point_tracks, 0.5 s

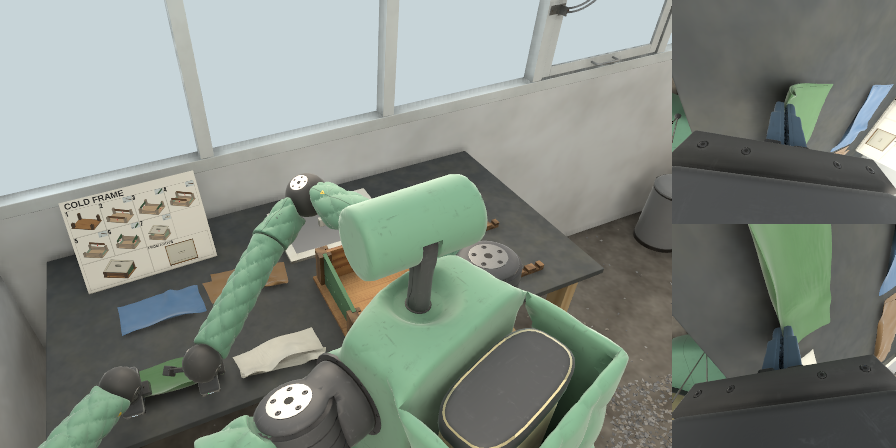R -338 408 1412, -14 41 90, -31 -88 36, 2. L -509 448 1368, -13 41 90, -31 -88 36, 3. Base. Camera 1235, -3 -77 -63
0: (204.3, 368.5, 1.304)
1: (209.1, 380.0, 1.408)
2: (207.2, 371.8, 1.416)
10: (127.9, 390.6, 1.260)
11: (137.3, 392.1, 1.372)
12: (138.8, 400.9, 1.364)
base: (0.000, 0.000, 0.000)

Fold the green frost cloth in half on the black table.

0: (206.1, 375.0, 1.300)
1: (210.4, 384.0, 1.407)
2: (208.7, 376.5, 1.413)
10: (129.4, 397.9, 1.255)
11: (138.3, 396.2, 1.369)
12: (140.2, 406.1, 1.361)
